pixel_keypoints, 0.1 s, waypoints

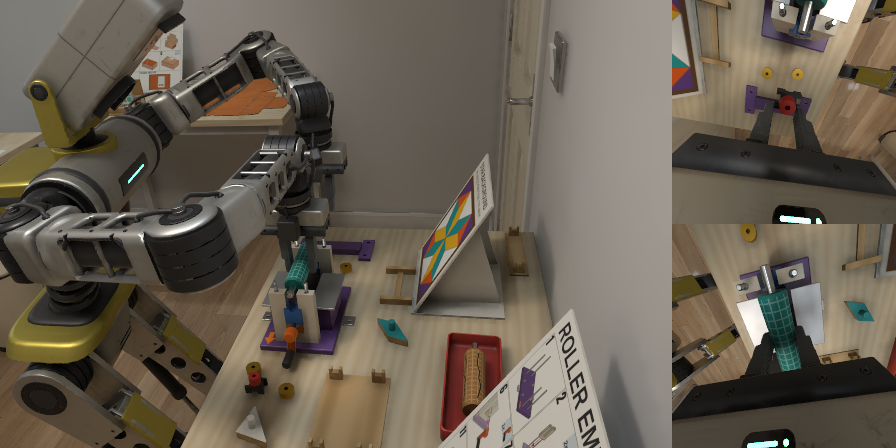R -60 70 980, 9 85 52, 98 2 -21, 31. L -29 -41 1115, 8 87 49, -98 -2 21, 29. Base. Camera 1456, -8 -87 -49

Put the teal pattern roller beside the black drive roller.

R456479504455566505477566507 L478383500478467497489468502 B499500500
